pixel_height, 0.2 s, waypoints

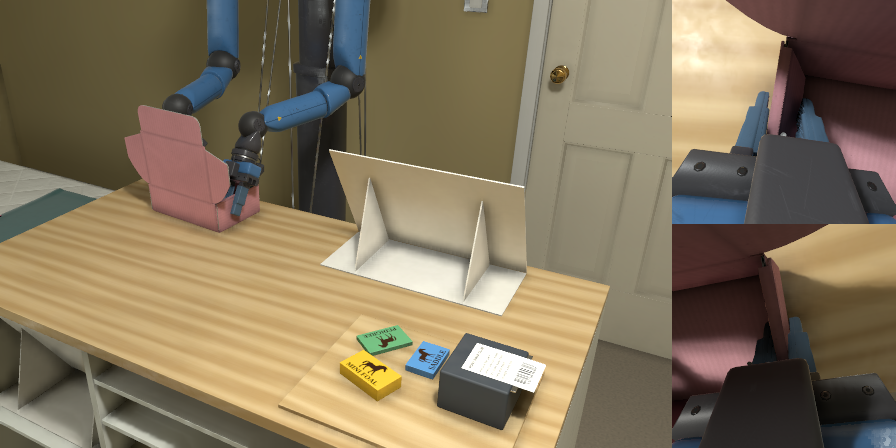R -450 700 1647, -15 96 -22, -83 0 55, 13. L -266 694 1509, -25 82 -51, -83 10 55, 32. Base. Camera 737, 0 44 90, 100 0 0

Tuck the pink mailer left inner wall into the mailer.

R169189036501499500487 L230210041499500497479 B500500500
